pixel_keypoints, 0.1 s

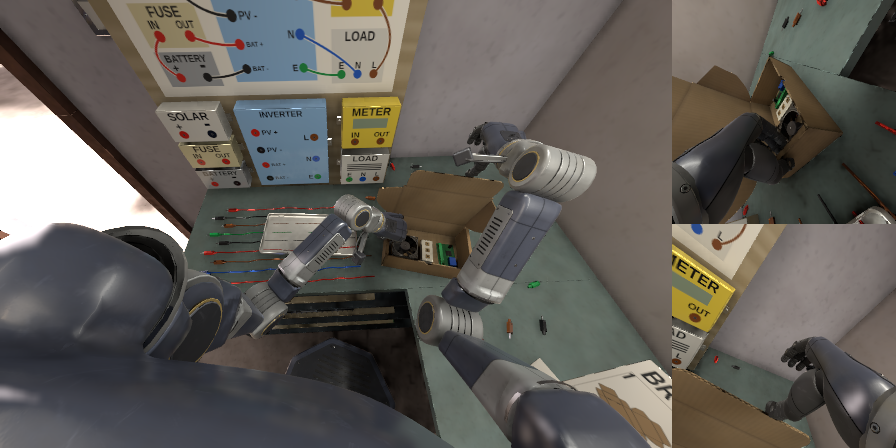R 322 -159 529, 10 12 99, 18 -98 10, 65, tips 15 7 125, 21 87 125, 4 87 125, -12 88 121, -27 90 109. L 165 39 705, 8 17 98, -98 -14 10, 4, tips 16 -37 124, 22 -55 125, 4 -56 125, -12 -56 122, -27 -53 109. Base. Head 20 55. Camera 665, 0 -57 -82

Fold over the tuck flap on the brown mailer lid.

R669387459632451467637394470t500500500i500499500m500500500r500500500l500500500 L558511511548519508553520510t508464481i498517492m500510495r500506498l500499500 B500500500
